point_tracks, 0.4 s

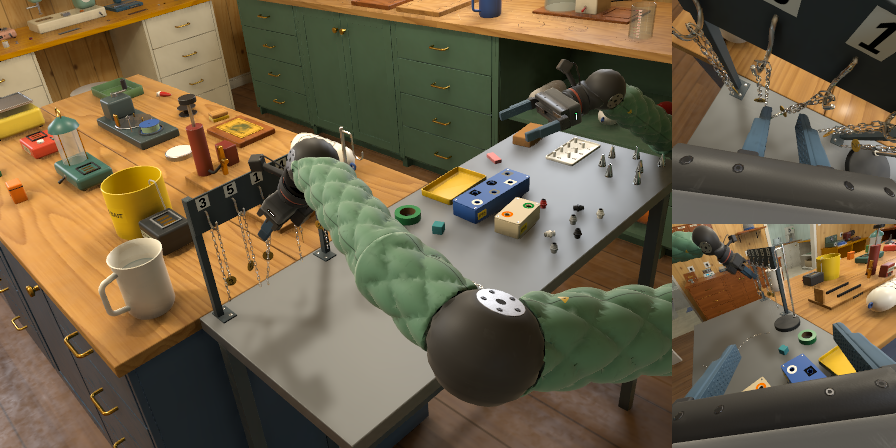R 397 -217 1391, -93 38 -3, -24 -51 83, 110. L -124 8 1212, -41 52 75, 56 -50 66, 30. Camera 799, -12 -84 -52
0: (566.8, 103.4, 1.395)
1: (531.3, 135.5, 1.337)
2: (503.2, 113.0, 1.445)
10: (293.0, 192.4, 1.122)
11: (278.2, 220.9, 1.228)
12: (261.7, 234.0, 1.196)

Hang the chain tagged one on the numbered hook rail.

0: (566.8, 103.5, 1.395)
1: (531.3, 135.5, 1.337)
2: (503.1, 113.0, 1.445)
10: (311.5, 196.9, 1.080)
11: (299.7, 221.5, 1.197)
12: (272.1, 244.9, 1.142)
